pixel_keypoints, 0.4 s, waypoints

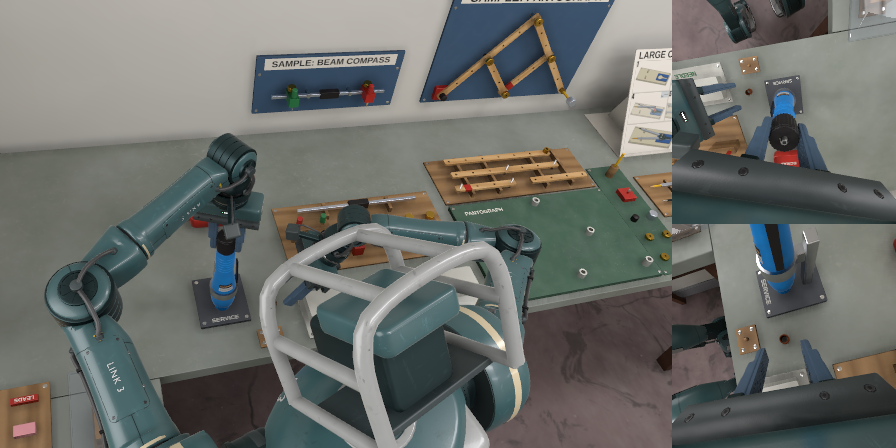R -96 129 1277, -62 60 50, -25 -76 61, 46. L -196 32 1145, -17 64 75, -98 -17 -7, 33. Base. Camera 1112, 17 -65 -74

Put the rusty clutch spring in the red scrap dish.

R488543500 L394458500372522499409531500 B500500500
